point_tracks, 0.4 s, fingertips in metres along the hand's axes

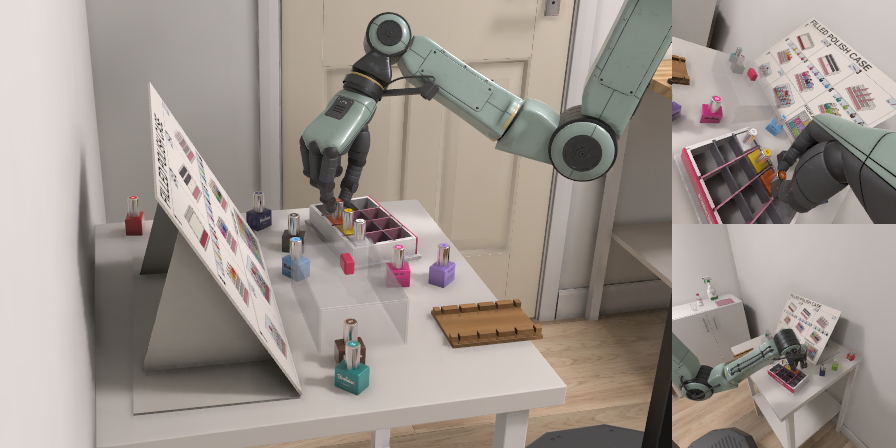R 2 -38 1430, -5 91 42, -67 29 -69, 4, tips 19 40 148, 21 72 150, 8 54 76, -13 51 67. Base. Camera 632, 2 -91 -42
0: (339.9, 125.1, 1.379)
1: (341.2, 196.3, 1.438)
2: (331.1, 200.4, 1.422)
3 thumb: (0.019, 0.040, 0.148)
4 index: (0.021, 0.072, 0.150)
5 middle: (0.008, 0.054, 0.076)
6 ring: (-0.013, 0.051, 0.067)
base: (0.000, 0.000, 0.000)

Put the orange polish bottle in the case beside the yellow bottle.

0: (339.9, 125.7, 1.380)
1: (342.2, 196.5, 1.440)
2: (330.0, 201.5, 1.420)
3 thumb: (0.019, 0.036, 0.148)
4 index: (0.021, 0.077, 0.150)
6 ring: (-0.013, 0.051, 0.068)
